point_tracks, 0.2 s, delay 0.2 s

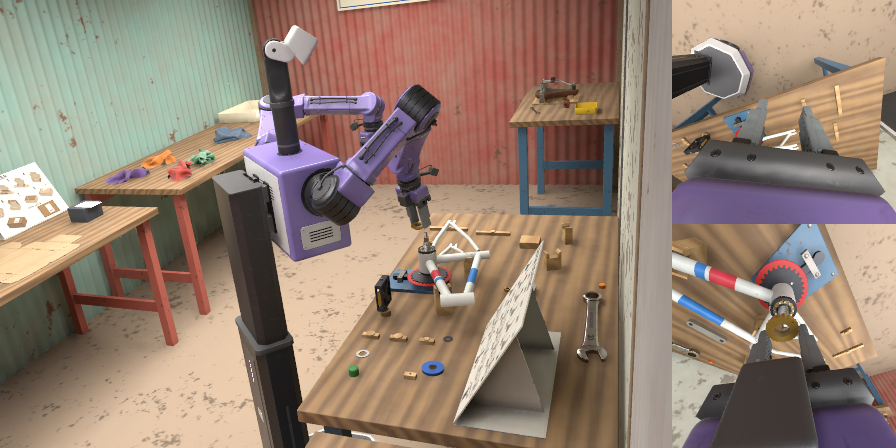R 257 -8 1939, 29 84 46, -61 -21 77, 40. L 145 -210 2233, 13 93 36, 80 -31 52, 46. Base. Camera 933, -13 -93 -35
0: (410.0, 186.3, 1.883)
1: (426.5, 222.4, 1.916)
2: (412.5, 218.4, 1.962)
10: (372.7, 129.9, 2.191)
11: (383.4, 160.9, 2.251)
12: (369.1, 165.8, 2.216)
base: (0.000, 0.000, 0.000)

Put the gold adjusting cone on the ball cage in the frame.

0: (413.9, 187.3, 1.893)
1: (429.0, 222.8, 1.929)
2: (417.3, 219.5, 1.967)
10: (372.9, 129.9, 2.191)
11: (383.5, 160.9, 2.251)
12: (369.3, 165.8, 2.216)
base: (0.000, 0.000, 0.001)
